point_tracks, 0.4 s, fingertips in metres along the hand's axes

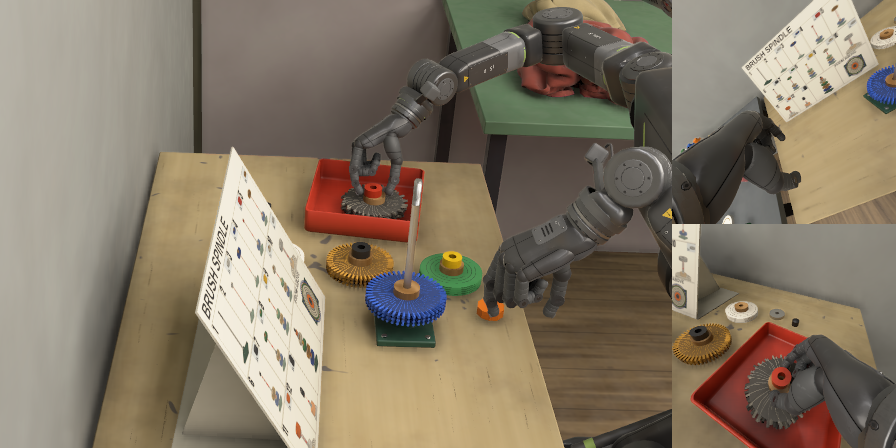R 68 -65 2018, -2 100 2, -100 -2 -7, 23, tips 15 20 124, 15 73 125, 6 44 74, -10 40 66, -21 39 59. L 229 103 1380, -6 85 52, 100 2 7, 36, tips 15 -12 124, 15 -81 125, 6 -44 74, -10 -40 66, -22 -39 59. Base. Camera 1027, 6 -86 -51
0: (374.2, 120.2, 2.016)
1: (384.7, 187.2, 2.020)
2: (360.7, 186.6, 2.017)
3 thumb: (0.015, 0.020, 0.124)
4 index: (0.015, 0.073, 0.125)
5 middle: (0.006, 0.044, 0.074)
6 ring: (-0.010, 0.040, 0.066)
7 little: (-0.021, 0.039, 0.059)
10: (535.1, 223.2, 1.318)
11: (542.9, 306.6, 1.382)
12: (498.4, 305.9, 1.378)
13 thumb: (0.015, -0.012, 0.124)
14 index: (0.015, -0.081, 0.125)
15 middle: (0.006, -0.044, 0.074)
16 ring: (-0.010, -0.040, 0.066)
17 little: (-0.022, -0.039, 0.059)
base: (0.000, 0.000, 0.000)

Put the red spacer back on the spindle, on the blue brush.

0: (374.2, 120.0, 2.016)
1: (381.8, 186.9, 2.019)
2: (363.7, 186.5, 2.017)
3 thumb: (0.015, 0.026, 0.124)
4 index: (0.015, 0.066, 0.125)
5 middle: (0.006, 0.044, 0.075)
7 little: (-0.021, 0.038, 0.059)
10: (535.3, 223.2, 1.318)
11: (542.9, 306.7, 1.382)
12: (498.7, 306.0, 1.378)
13 thumb: (0.016, -0.012, 0.124)
17 little: (-0.022, -0.040, 0.059)
